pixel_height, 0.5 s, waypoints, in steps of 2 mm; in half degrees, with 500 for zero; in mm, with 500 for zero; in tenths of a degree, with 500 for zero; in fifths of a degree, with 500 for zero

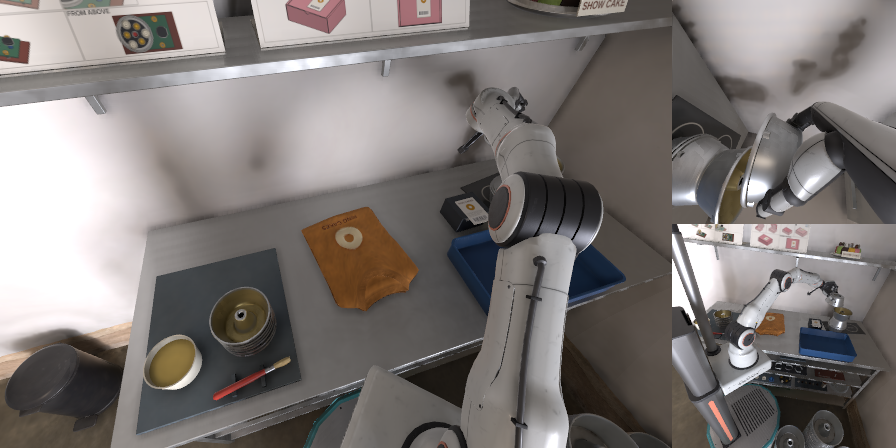R 572 481 783, 85 53 6, -4 -5 100, 135, tips 22 -12 176, 34 148 177, 9 141 178, -14 61 80, -31 60 72. Base. Head 26 50. Camera 1645, 0 77 64, 100 0 0

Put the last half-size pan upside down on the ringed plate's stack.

R544140573500504491485t500535504i498478505m500482500r500500500l501500500 B500500500
